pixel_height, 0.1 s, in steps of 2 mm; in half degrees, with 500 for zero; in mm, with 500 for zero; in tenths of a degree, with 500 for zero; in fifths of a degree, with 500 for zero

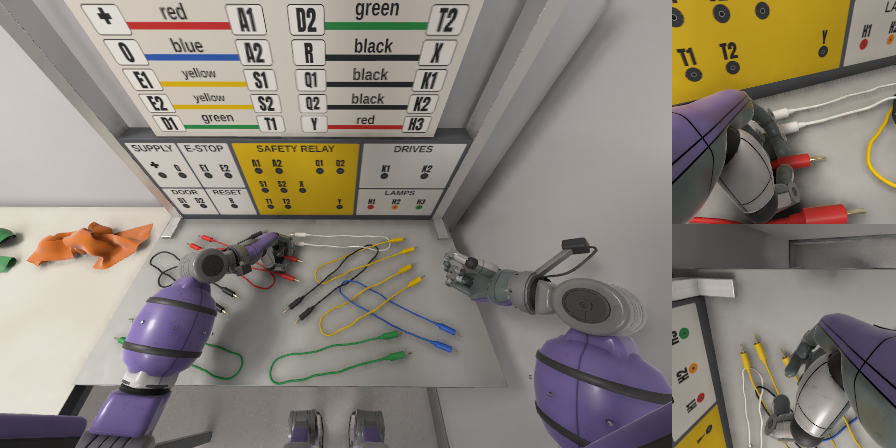R 227 423 236, -75 18 64, 29 95 7, 12, tips 18 28 107, 18 66 107, 6 44 74, -10 40 66. L -126 544 304, 54 84 -1, -16 10 -98, 1, tips 18 -34 106, 22 -56 108, 6 -44 72, -10 -40 64. Base. Head 0 52. Camera 1362, 0 79 62, 100 0 0

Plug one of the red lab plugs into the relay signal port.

R441258470t500500500i500500500m500500499r500500499 L289258409500500500499t501484492i500516490m500500497r500500497 B500500500
